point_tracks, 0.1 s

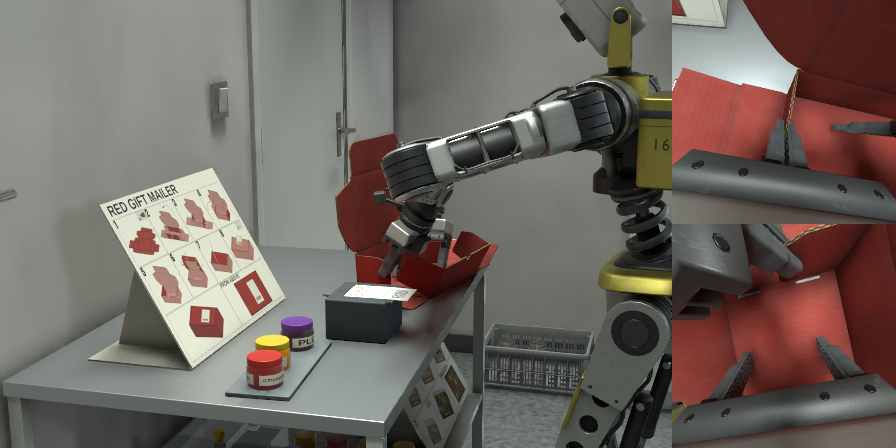R 173 107 2017, -17 98 -13, -87 -8 49, 88. L 101 95 1942, -43 79 43, 50 -18 84, 2. Base. Camera 1355, -2 -98 -20
0: (425.4, 218.4, 2.032)
1: (440.0, 276.6, 1.990)
2: (393.8, 271.0, 2.043)
10: (412.1, 223.0, 1.891)
11: (387.2, 268.6, 1.952)
12: (382.2, 271.0, 1.933)
base: (0.000, 0.000, 0.000)

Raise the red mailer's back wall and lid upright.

0: (426.2, 197.9, 2.029)
1: (441.4, 255.8, 1.989)
2: (394.8, 250.8, 2.040)
10: (411.4, 224.9, 1.892)
11: (387.4, 270.9, 1.952)
12: (382.8, 273.2, 1.936)
